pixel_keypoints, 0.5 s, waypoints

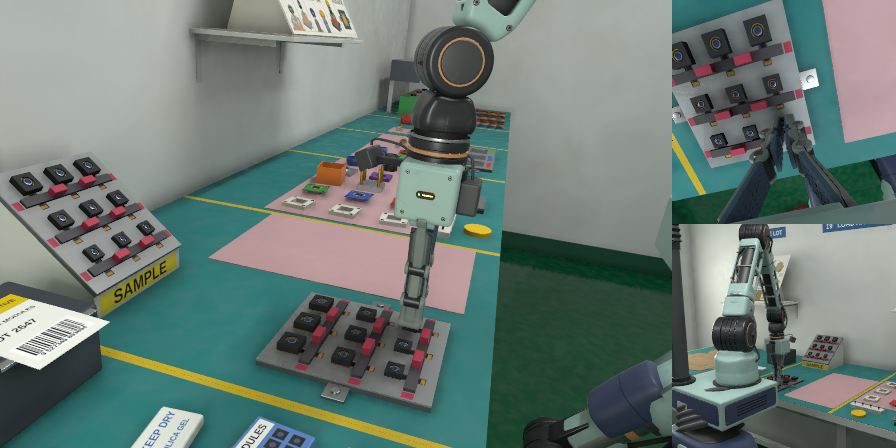R 90 100 610, -9 94 34, 31 -30 90, 5. Base. Camera 330, 8 -94 -34

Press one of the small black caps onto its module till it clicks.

R589498508572648505577631511 B500500500
